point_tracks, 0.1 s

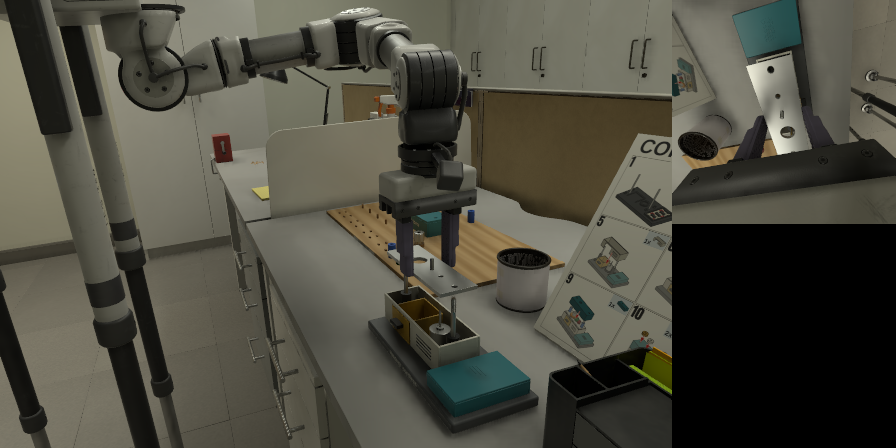R 119 48 606, 7 94 33, -94 17 -28, 49. Base. Camera 382, -7 -94 -32
0: (426.3, 169.3, 0.567)
1: (450.3, 255.1, 0.616)
2: (402.7, 265.3, 0.596)
base: (0.000, 0.000, 0.000)

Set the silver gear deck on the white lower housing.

0: (425.8, 170.1, 0.568)
1: (447.9, 256.3, 0.615)
2: (404.3, 265.5, 0.597)
